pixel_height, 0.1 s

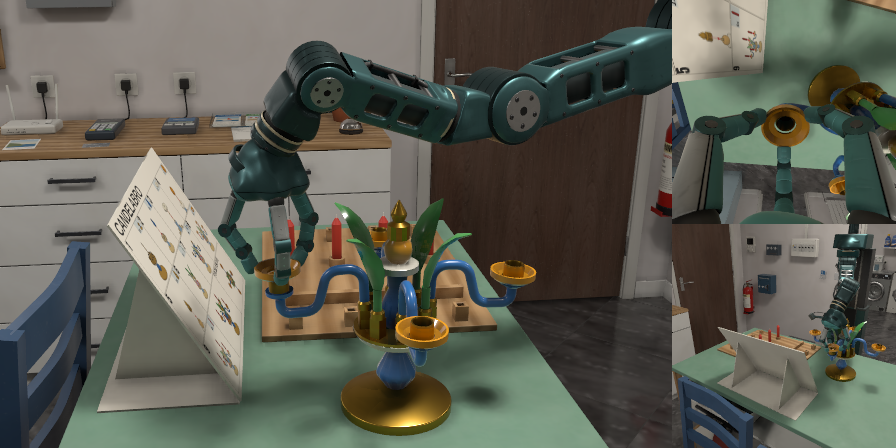R -79 359 894, 4 100 -1, 97 -4 -26, 49, tips 0 -31 152, 30 17 152, -29 17 152. Base. Camera 571, 0 32 95, 100 1 0

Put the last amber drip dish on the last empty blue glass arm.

R276269204500500500485t500520493i473487488m528486487 B500500500
